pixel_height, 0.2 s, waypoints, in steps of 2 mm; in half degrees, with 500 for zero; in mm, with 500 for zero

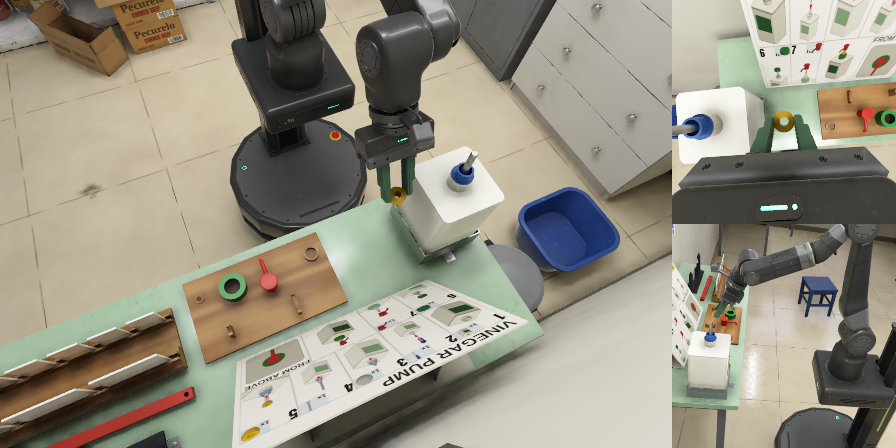R 120 547 323, 17 91 -39, -92 0 -40, 29. Camera 1546, 3 90 43, 100 -4 0

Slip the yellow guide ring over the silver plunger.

R422171516500496499471
